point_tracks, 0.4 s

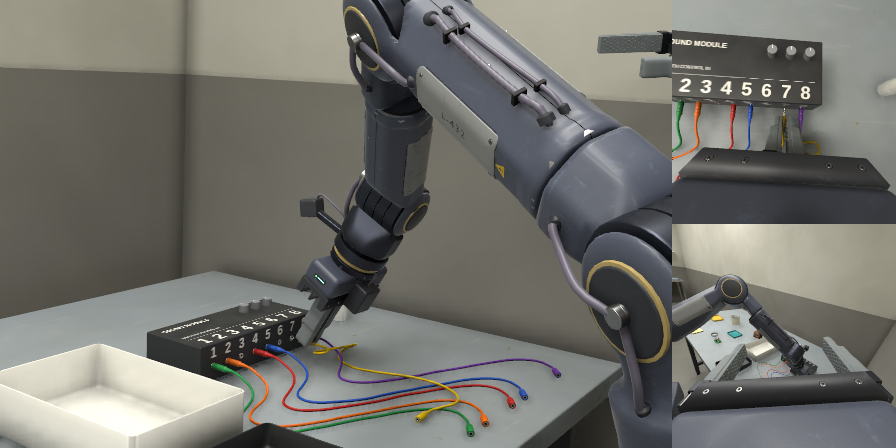R 325 -187 975, -99 5 -9, -10 -39 92, 110. L -34 142 1140, -45 77 44, 59 -11 80, 5. Camera 371, 5 -98 -17
0: (732.1, 50.5, 0.985)
1: (653.9, 67.5, 0.915)
2: (606.2, 42.2, 1.034)
10: (351.5, 262.9, 1.087)
11: (314.8, 330.7, 1.150)
12: (302.8, 334.7, 1.130)

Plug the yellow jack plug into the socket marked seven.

0: (732.1, 50.6, 0.985)
1: (654.0, 67.6, 0.915)
2: (606.3, 42.2, 1.034)
10: (348.5, 262.8, 1.090)
11: (310.8, 330.8, 1.151)
12: (301.3, 334.0, 1.135)
